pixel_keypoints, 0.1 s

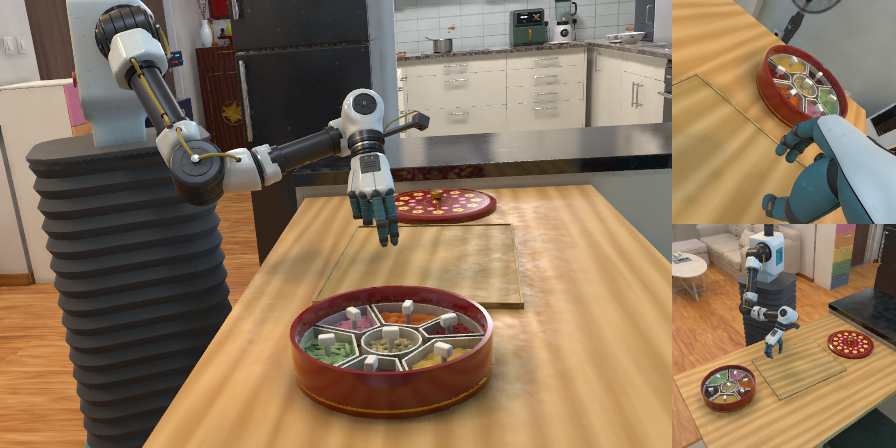R 89 15 1146, 16 95 27, -3 28 -96, 45, tips 15 17 125, 24 77 126, 6 77 126, -10 41 65, -22 38 59. Base. Camera 1215, -8 -96 -28

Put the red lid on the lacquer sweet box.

R551398550554489549565502553t500500500i500500500m500500500r500500500l500500499 B500500500
